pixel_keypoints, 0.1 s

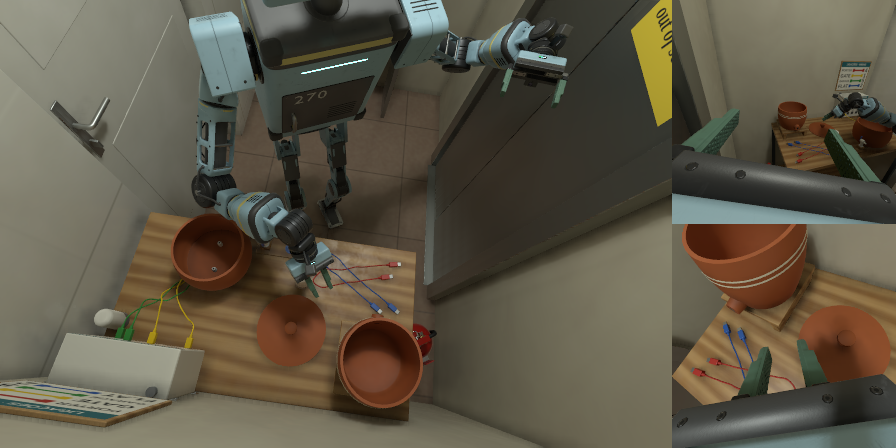R -38 176 919, 30 80 51, -84 48 -25, 34. L 478 -316 832, -40 86 -30, -91 -33 27, 110. Base. Camera 1103, 7 -37 -93

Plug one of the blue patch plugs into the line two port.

R485551528508588527493605526 L701257500 B500500500
